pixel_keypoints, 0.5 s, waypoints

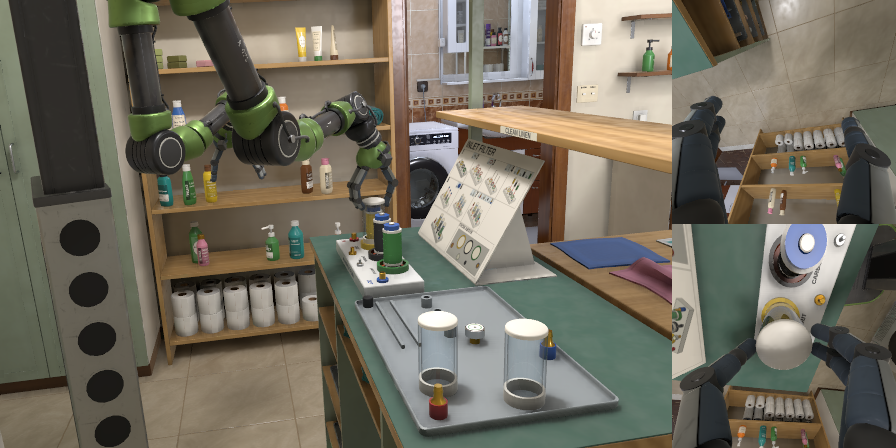R 93 -55 1480, 0 97 22, -89 10 -44, 58, tips 0 -38 145, 12 37 147, -12 37 147. L -283 -141 1706, 15 90 41, -97 7 21, 126, tips 0 75 145, 12 -74 147, -12 -74 147. Base. Camera 1345, -5 -96 -26

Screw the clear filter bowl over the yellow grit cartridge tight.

R537394501544462507528469494t500500500i500500500m500500500 L392366500378429500425422500 B500500500
